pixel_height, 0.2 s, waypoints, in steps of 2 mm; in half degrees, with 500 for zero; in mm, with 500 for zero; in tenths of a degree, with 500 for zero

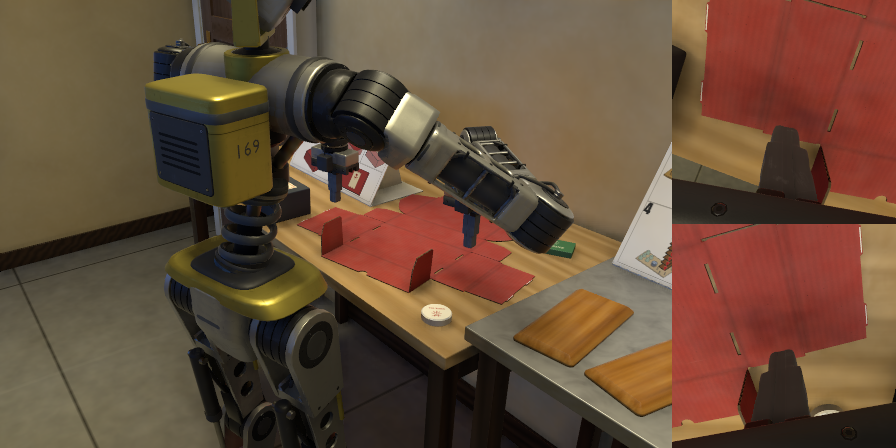R 267 566 1135, 0 100 0, 74 0 -67, 0. L -8 567 1384, 0 100 0, 74 0 -67, 0. Base. Camera 1461, -1 42 91, 100 1 0

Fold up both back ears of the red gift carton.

R489237444500500500500 L342191444500500500500 B500500500
